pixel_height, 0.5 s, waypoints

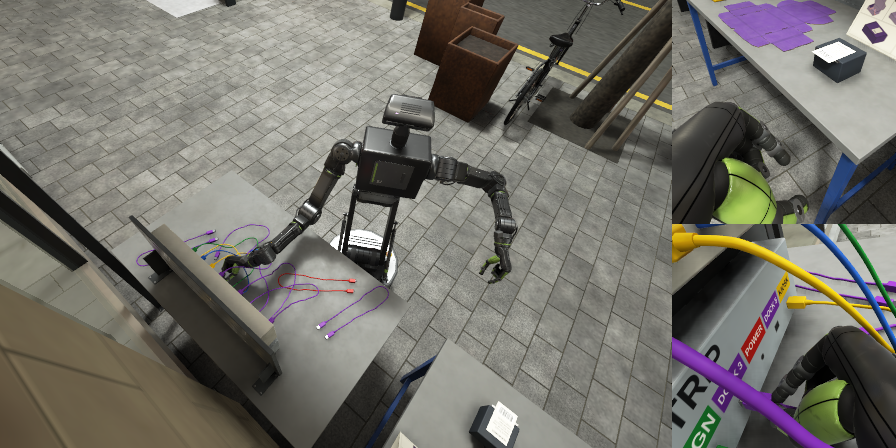R -380 1254 560, -48 66 -58, -77 0 64, 0, tips 15 39 123, 16 54 125, 6 44 66, -10 40 58, -21 40 53. L 711 1130 546, -50 80 -33, -55 0 84, 18, tips 15 -24 124, 15 -70 125, 7 -43 74, -10 -41 66, -21 -39 59. Base. Camera 1310, 6 82 57, 100 -8 0

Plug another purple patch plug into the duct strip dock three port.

R223280057499499501500t501505499i501493497m500500501r500502501l500501500 L486276180500500500499t500500500i500500500m500500500r500500500l499500500
